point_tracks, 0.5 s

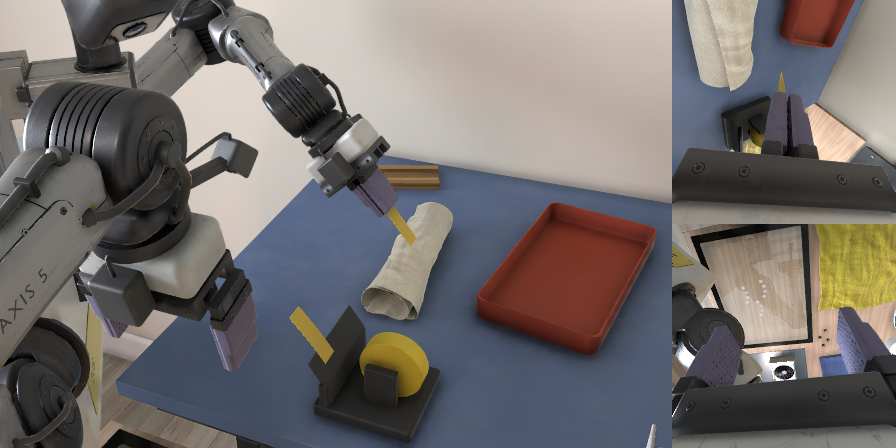R -120 78 580, 11 73 67, 92 18 -35, 94. L 64 -30 1010, 65 75 13, 64 -44 -62, 2. Base. Camera 669, -3 -85 -53
0: (132.6, 208.0, 0.499)
1: (117.4, 307.7, 0.600)
2: (243.3, 342.3, 0.560)
10: (324.5, 131.3, 0.994)
11: (388.3, 196.6, 1.003)
12: (377.3, 204.0, 1.016)
base: (0.000, 0.000, 0.000)

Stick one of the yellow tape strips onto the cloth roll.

0: (133.0, 207.9, 0.499)
1: (117.6, 307.8, 0.600)
2: (243.5, 342.3, 0.560)
10: (348.4, 124.0, 1.097)
11: (407.5, 182.0, 1.104)
12: (398.1, 188.9, 1.117)
